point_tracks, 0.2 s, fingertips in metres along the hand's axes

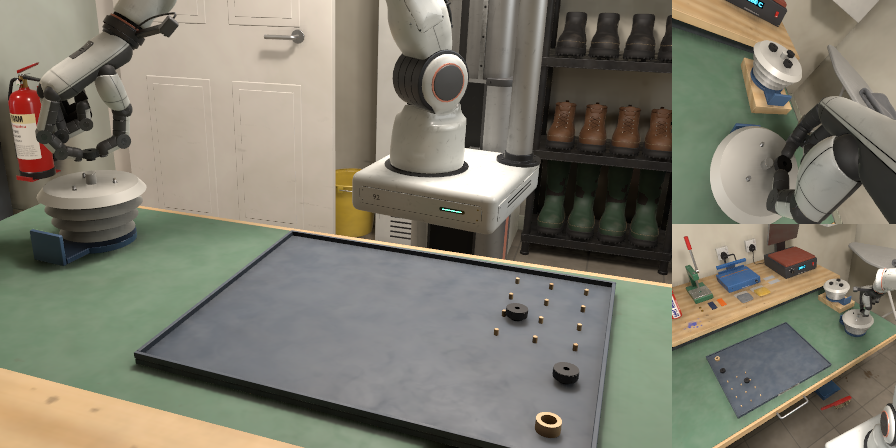R -387 -101 1104, 1 93 36, -87 19 -46, 9, tips 24 44 154, 26 85 157, 9 63 89, -14 60 80, -31 59 72. Base. Camera 1263, 0 -93 -36
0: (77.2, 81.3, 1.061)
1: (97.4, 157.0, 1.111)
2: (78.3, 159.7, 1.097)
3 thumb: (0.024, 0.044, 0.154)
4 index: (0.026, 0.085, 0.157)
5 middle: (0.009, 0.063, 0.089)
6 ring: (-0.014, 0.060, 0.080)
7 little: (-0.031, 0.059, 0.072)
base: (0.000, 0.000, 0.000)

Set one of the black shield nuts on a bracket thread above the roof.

0: (69.5, 85.0, 1.082)
1: (86.5, 159.5, 1.130)
2: (73.5, 161.3, 1.121)
3 thumb: (0.025, 0.048, 0.153)
4 index: (0.026, 0.080, 0.155)
6 ring: (-0.014, 0.060, 0.079)
